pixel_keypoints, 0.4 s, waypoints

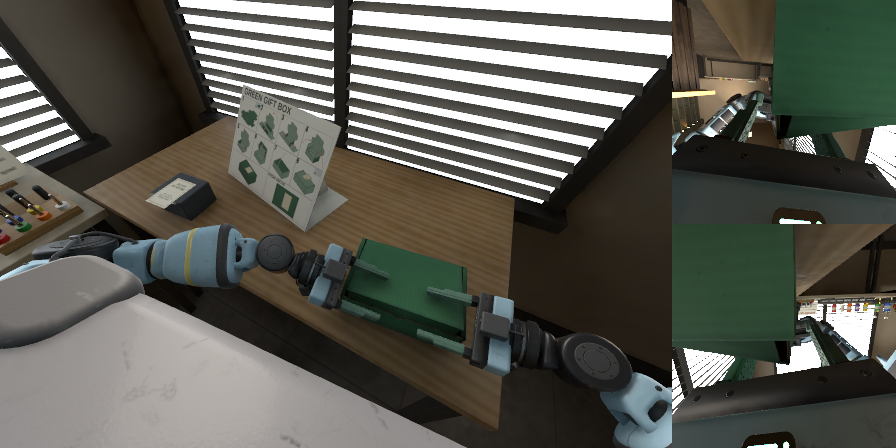R 171 163 442, -86 -15 48, -40 79 -46, 70. L 80 136 464, 93 37 0, 32 -80 51, 70. Base. Head 22 48. Camera 540, 0 -67 -74

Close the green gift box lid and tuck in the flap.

R664671536593608533584671523 L484575529543584531533643523 B500500500 E497500
